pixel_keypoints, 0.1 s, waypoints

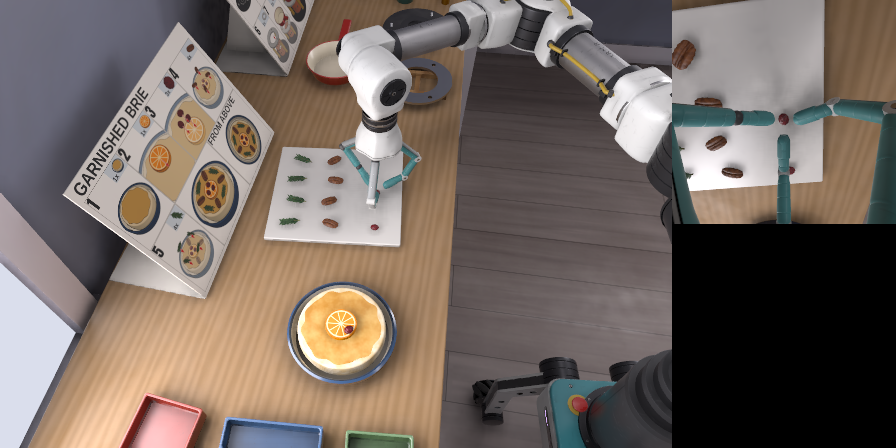R 82 -56 1064, 4 58 81, 75 52 -41, 24, tips 0 -18 167, 16 9 168, -16 9 167. Camera 841, -5 -58 -81

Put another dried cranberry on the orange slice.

R541406515530456515549474513t500501500i500500500m501500500
